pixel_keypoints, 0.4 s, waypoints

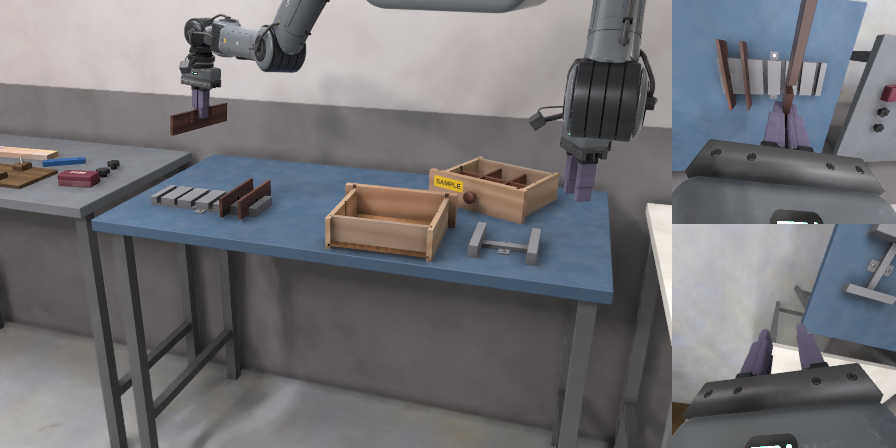R 451 -62 1282, 1 93 37, -9 -37 92, 36. L -359 -294 1818, -9 93 37, -89 -24 39, 7. Base. Camera 654, -1 -93 -37

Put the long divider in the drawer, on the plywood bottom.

R747355500745456500733442500 L419288473408355474414358473 B500500500
